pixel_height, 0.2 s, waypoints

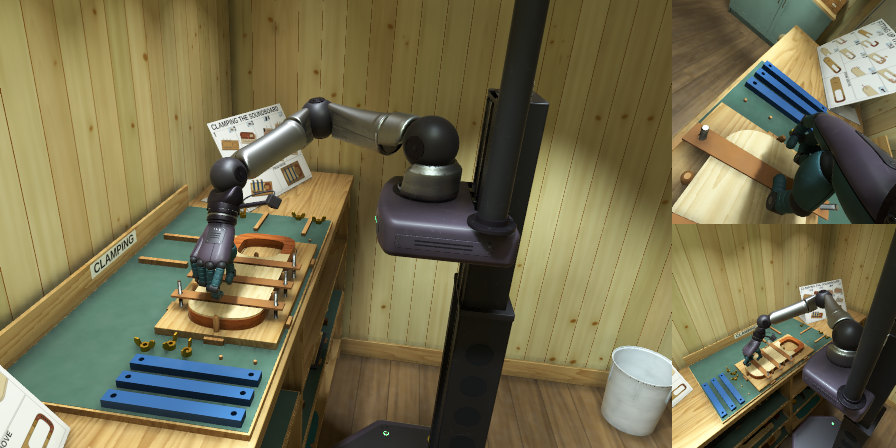R -199 556 894, 3 100 1, -14 1 -99, 22, tips 17 21 106, 17 73 108, 6 44 74, -10 40 66, -22 39 59. Base. Camera 647, 2 41 91, 100 -5 0

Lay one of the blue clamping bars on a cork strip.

R222290098500501501499t499500501i500500500m500500499r500500500l500500500
